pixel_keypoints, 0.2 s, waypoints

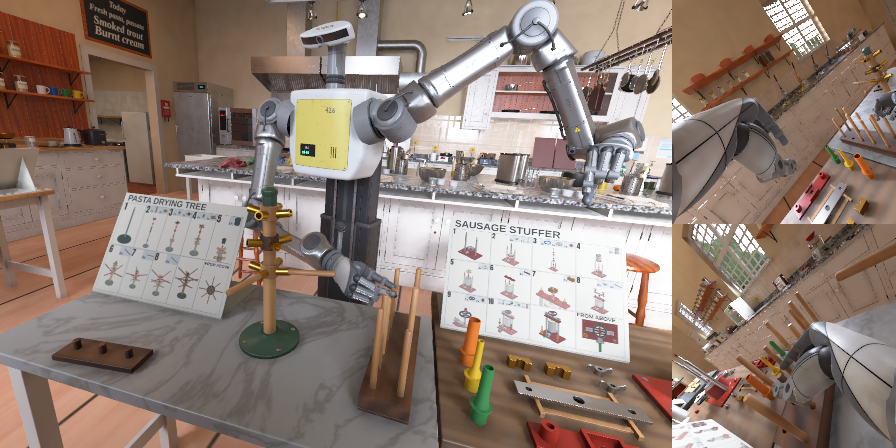R 126 151 727, 94 34 -6, -16 26 -95, 12, tips 15 30 134, 17 71 135, 7 47 80, -11 43 71. L 526 -63 656, -39 91 -12, 57 34 74, 13, tips 15 -30 134, 17 -72 135, 7 -47 80, -11 -44 71. Base. Camera 471, 6 -96 -27

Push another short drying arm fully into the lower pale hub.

R505576504553598500552605510t501509498i501492498m500500498r500500499 L765379501748458497748450504t500499500i500500500m500500499r500501499 B500500500
